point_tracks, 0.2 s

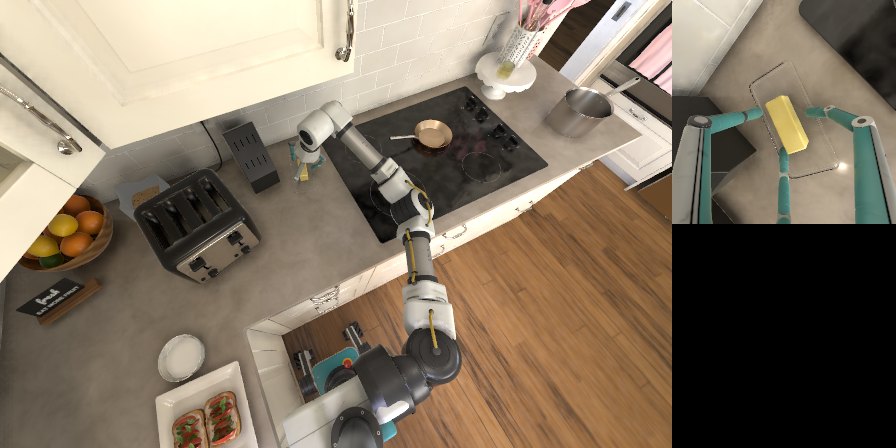R -132 -213 979, -25 16 95, 63 78 4, 75, tips 0 -44 200, 38 22 199, -38 22 199. Base. Camera 821, 0 -44 -90
0: (304.8, 154.3, 0.864)
1: (292.5, 157.5, 0.977)
2: (308.2, 177.0, 0.981)
3: (0.000, -0.044, 0.200)
4: (0.038, 0.022, 0.199)
5: (-0.038, 0.022, 0.199)
base: (0.000, 0.000, 0.000)

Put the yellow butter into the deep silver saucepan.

0: (304.8, 154.7, 0.866)
1: (292.4, 157.7, 0.979)
2: (308.1, 177.3, 0.983)
3: (0.000, -0.043, 0.200)
4: (0.037, 0.021, 0.199)
5: (-0.037, 0.021, 0.200)
